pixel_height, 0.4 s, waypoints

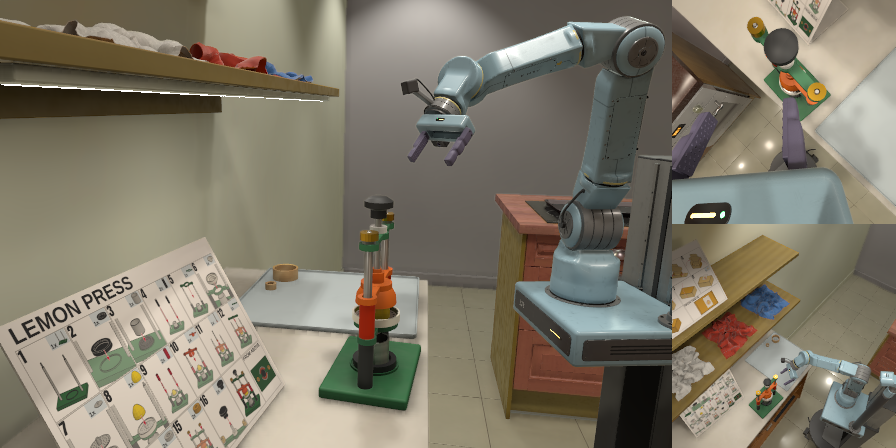R 149 88 985, -52 70 -48, -67 1 74, 72. Base. Camera 495, 0 22 98, 100 -1 0

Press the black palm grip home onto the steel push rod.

done
